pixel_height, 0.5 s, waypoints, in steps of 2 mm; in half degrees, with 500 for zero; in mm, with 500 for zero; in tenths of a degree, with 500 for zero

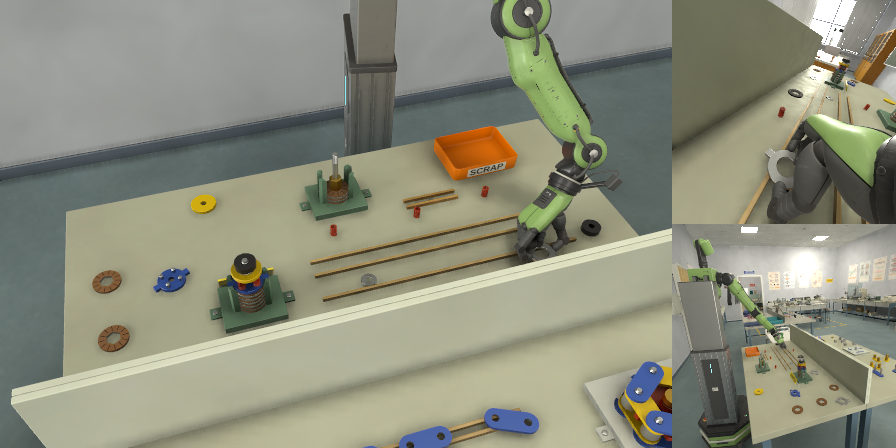R 402 942 811, 13 95 -28, -91 0 -41, 31, tips 17 15 107, 16 79 107, 7 43 74, -10 40 66. Base. Camera 1749, -1 72 69, 100 1 0

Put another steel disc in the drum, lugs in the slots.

R542255403500499500487t499503502i500496500m500500495r500500496 B500500500
